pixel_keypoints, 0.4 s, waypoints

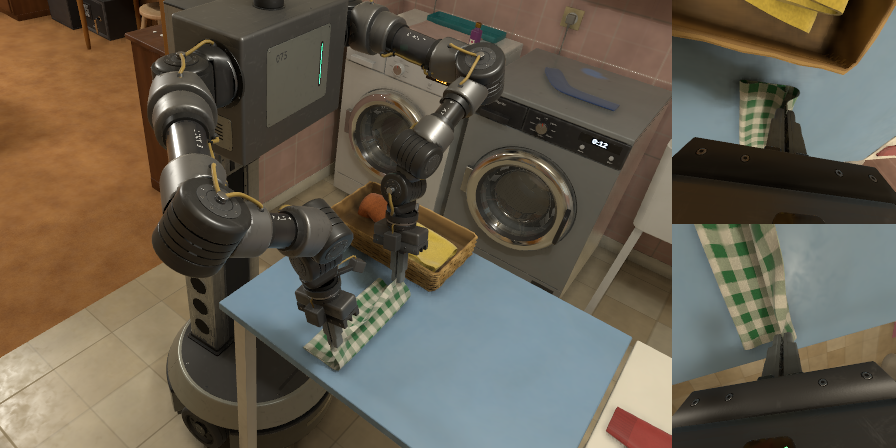R -2 223 1067, 16 82 56, 79 23 -57, 2. L 138 115 1220, -1 93 37, 79 23 -57, 2. Base. Camera 903, 9 -78 -62

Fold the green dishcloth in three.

R464603546474668541487675533 L541506539550583528537578536 B500500500
